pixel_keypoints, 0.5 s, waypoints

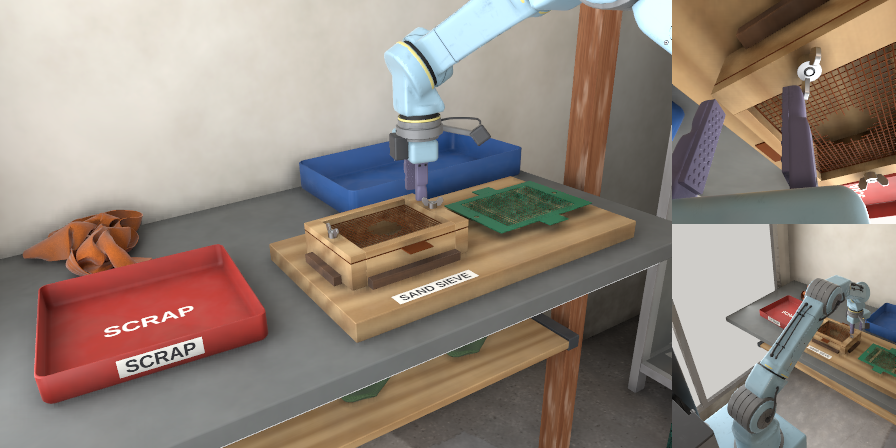R 131 -51 908, 7 92 39, 19 37 -91, 43. Camera 1230, -7 -91 -40

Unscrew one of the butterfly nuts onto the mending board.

R603338476595445478612465477
